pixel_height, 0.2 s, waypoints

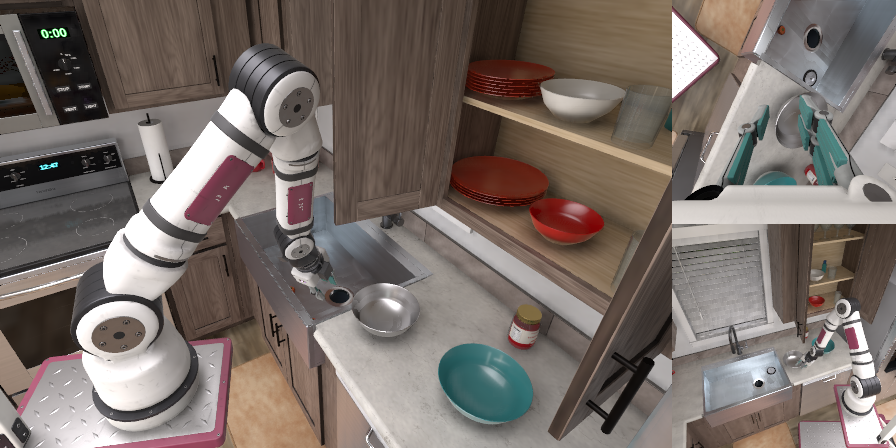R -37 704 785, 22 89 40, 43 -45 78, 38. Camera 912, 0 55 84, 100 1 0

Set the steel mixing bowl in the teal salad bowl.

R340299179499501500500
